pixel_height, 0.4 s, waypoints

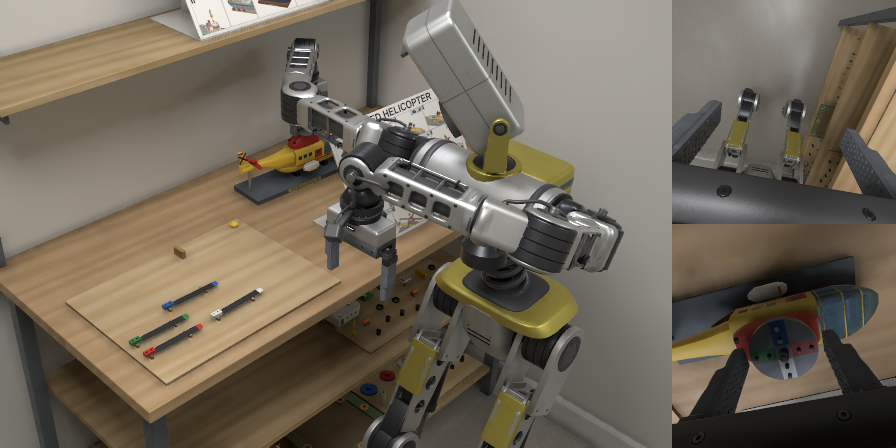R -60 1057 2128, 1 100 0, 76 -1 65, 69. L 54 878 1215, 0 100 0, -71 0 70, 110. Base. Camera 1200, 1 54 84, 100 -2 0

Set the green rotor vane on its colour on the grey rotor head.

R305124148500500500505 L358276322
